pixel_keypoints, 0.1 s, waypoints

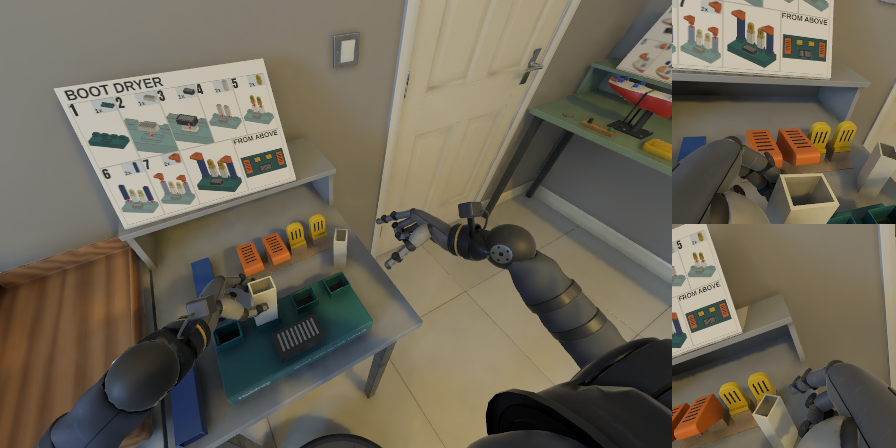R 103 35 586, -82 42 39, -5 -72 69, 71, tips 15 -12 123, 15 105 123, 6 43 74, -10 40 66, -21 39 59. L -150 141 537, 62 21 76, 49 65 -58, 27, tips 15 -26 124, 21 -68 125, 3 -68 126, -10 -40 66, -22 -39 60. Base. Camera 640, 0 -69 -73

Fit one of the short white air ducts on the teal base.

R603486501553549500544500500t500501500i500501500m500500499r500501499l500500500 L360613509425619514420600497t501486496i500508498m500509497r500500500l500500500 B500500501
